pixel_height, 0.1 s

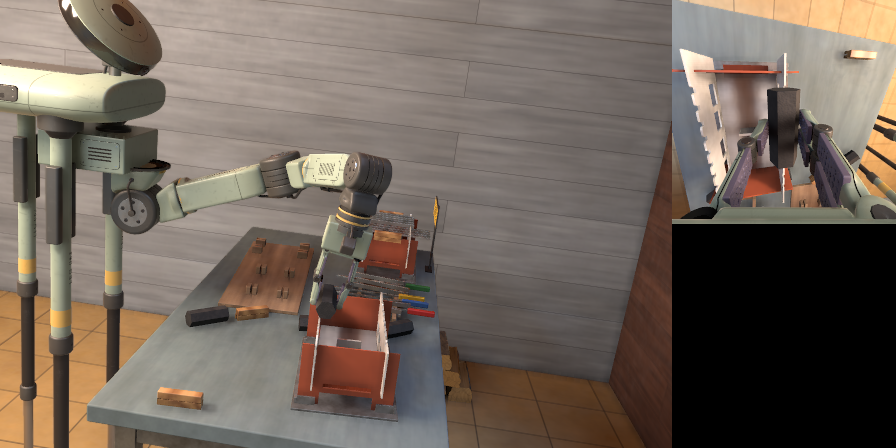R 37 463 1189, -18 98 1, -98 -18 2, 36. Base. Camera 659, 3 26 96, 99 -11 0

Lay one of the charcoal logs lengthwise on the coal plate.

R340300187500500499492 B500500500
